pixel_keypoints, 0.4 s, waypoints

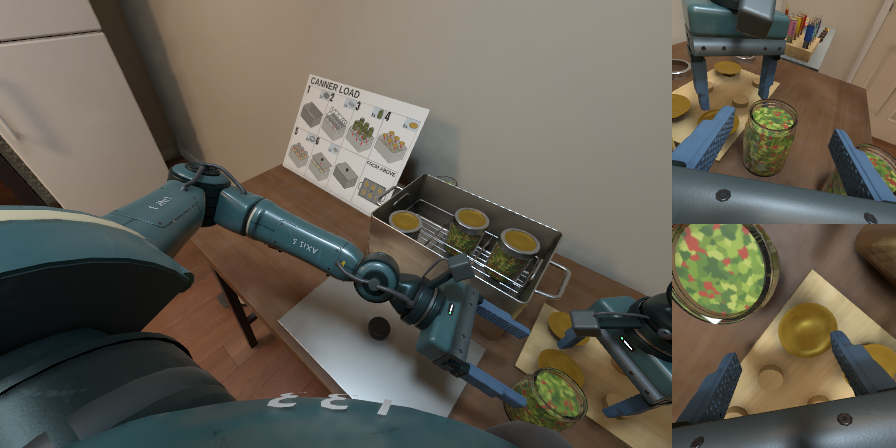R 373 220 413, -1 73 68, -11 -68 73, 82. L 235 181 370, 85 51 -16, -48 60 -64, 87. Base. Head 33 43. Camera 520, 0 -73 -68

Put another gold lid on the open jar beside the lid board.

R776659634 L595627500 E499500
